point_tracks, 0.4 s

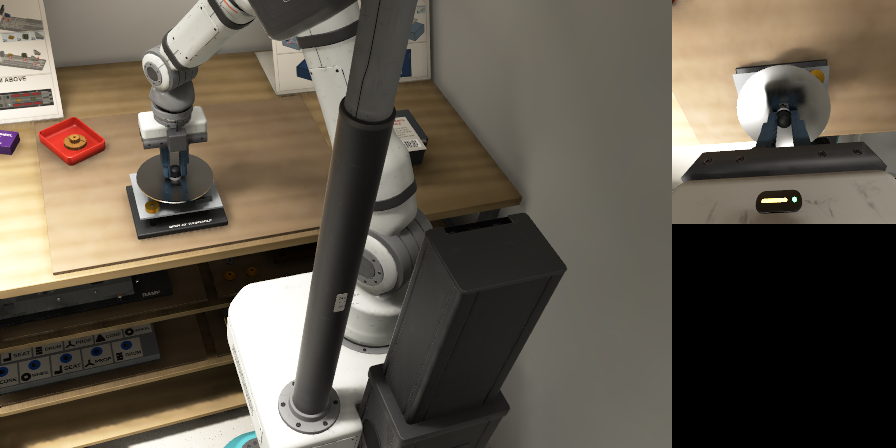R -298 -102 1286, -13 70 71, 93 -16 33, 19. Base. Camera 981, 13 -70 -70
0: (171.6, 115.4, 1.202)
1: (163.3, 169.2, 1.280)
2: (184.5, 166.3, 1.293)
base: (0.000, 0.000, 0.000)

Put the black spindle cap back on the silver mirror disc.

0: (171.6, 115.0, 1.201)
1: (159.0, 169.8, 1.276)
2: (188.9, 165.7, 1.294)
